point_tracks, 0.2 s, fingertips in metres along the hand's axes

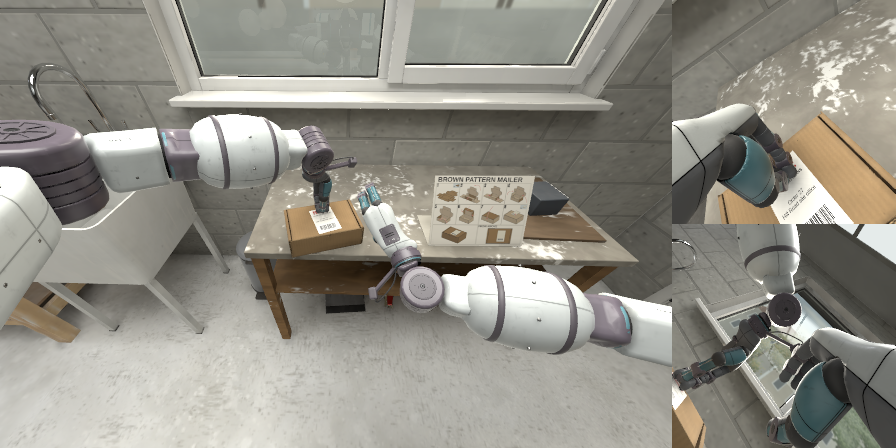R 100 -46 633, 0 -44 90, -46 -80 -39, 55, tips 21 21 153, 30 96 154, 6 96 154. L -43 -53 785, 3 86 52, 12 51 -85, 0, tips 18 -55 149, 32 -60 153, 5 -63 153. Base. Head -4 43. Camera 1362, 0 -73 -68
0: (379.4, 226.0, 0.525)
1: (377.4, 217.2, 0.648)
2: (366.5, 194.3, 0.619)
3 thumb: (0.021, 0.021, 0.153)
4 index: (0.030, 0.096, 0.154)
5 middle: (0.006, 0.096, 0.154)
10: (320.3, 172.8, 0.723)
11: (322.6, 208.7, 0.777)
12: (322.1, 206.0, 0.794)
13 thumb: (0.018, -0.055, 0.149)
14 index: (0.032, -0.060, 0.153)
15 middle: (0.005, -0.063, 0.153)
base: (0.000, 0.000, 0.000)
head: (-0.070, 0.752)

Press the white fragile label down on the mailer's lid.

0: (379.2, 225.8, 0.527)
1: (378.2, 219.4, 0.652)
2: (365.1, 191.9, 0.617)
3 thumb: (0.021, 0.013, 0.153)
4 index: (0.030, 0.102, 0.154)
5 middle: (0.006, 0.102, 0.154)
10: (320.4, 171.9, 0.718)
11: (322.6, 208.2, 0.770)
12: (322.1, 205.5, 0.788)
13 thumb: (0.019, -0.049, 0.151)
14 index: (0.032, -0.065, 0.155)
15 middle: (0.005, -0.064, 0.154)
